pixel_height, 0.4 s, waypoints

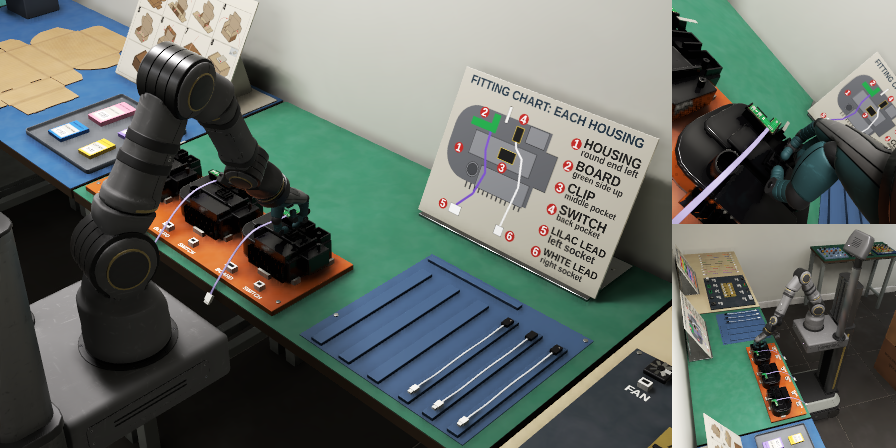R -90 1006 1519, 0 100 0, 72 0 70, 5, tips 15 25 91, 15 49 92, 5 37 53. Base. Camera 1079, -1 55 84, 100 1 0

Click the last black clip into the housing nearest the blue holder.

R291231072500500500495t500502500i500498500m500500500 B500500500
